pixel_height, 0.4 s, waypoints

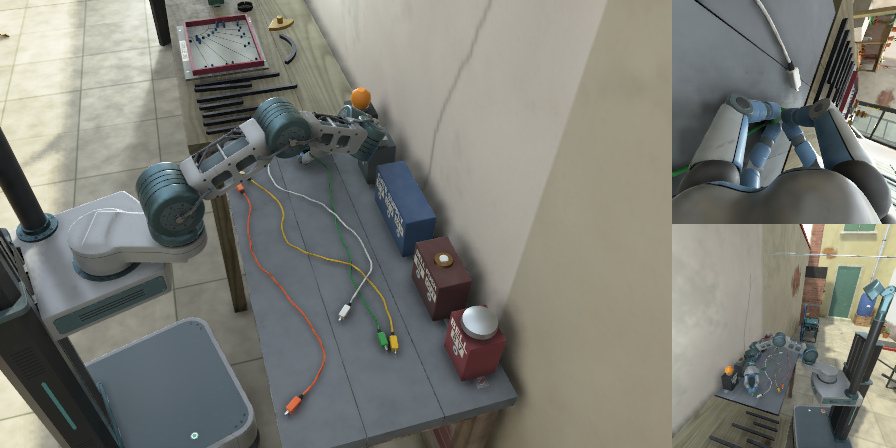R -102 966 1265, -54 63 55, 19 -55 81, 10, tips 0 -19 156, 8 0 152, 0 10 152, -18 0 156. Camera 990, 0 71 70, 100 0 0

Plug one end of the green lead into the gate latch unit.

R299140032500500500490t500510495i491500495m500492495r516500491
